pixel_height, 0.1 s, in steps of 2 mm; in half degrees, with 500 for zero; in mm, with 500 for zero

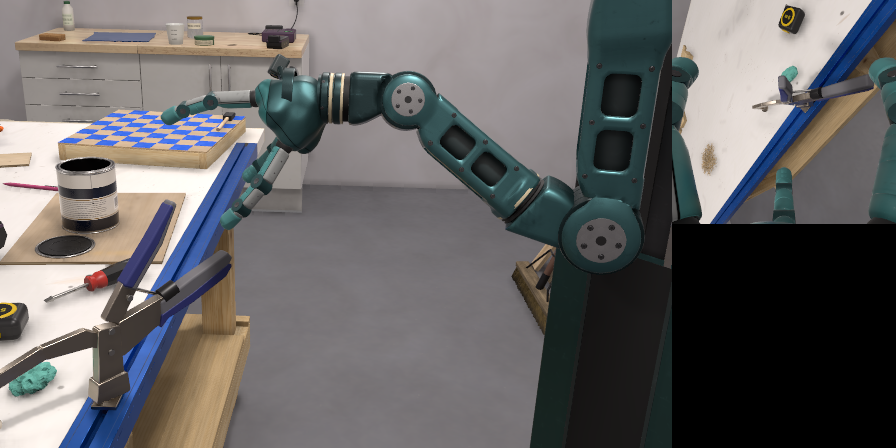R -136 282 920, -77 63 8, 64 77 0, 148, tips 0 -85 153, 73 42 152, -73 42 153. Camera 1440, 1 36 93, 100 -2 0

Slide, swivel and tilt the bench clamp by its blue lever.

done
